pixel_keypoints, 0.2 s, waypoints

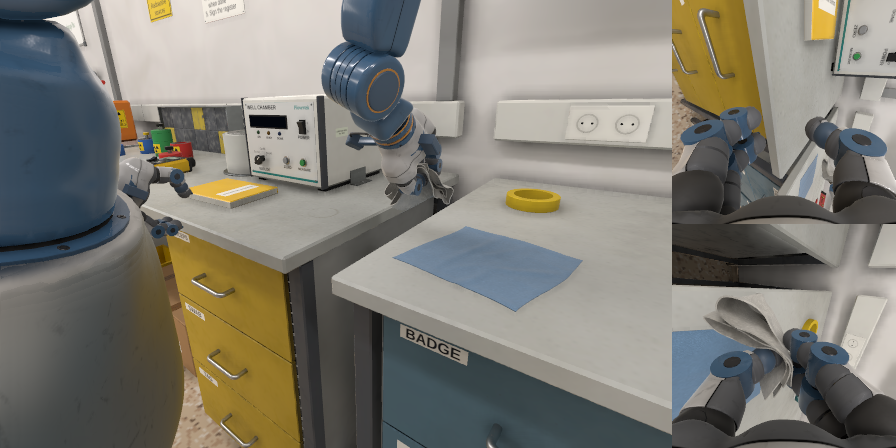R 136 -85 577, 49 34 80, 34 -92 19, 0, tips 0 -12 115, 16 8 119, -16 7 119. L -294 -32 653, 55 30 78, 34 -93 12, 40, tips 0 32 116, 15 -30 117, -15 -30 117. Camera 1135, -4 -94 -35

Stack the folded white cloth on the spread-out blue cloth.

R583364460t500502499i500499499m500496498 L268434500345448501330497500t500500500i500500500m500500500
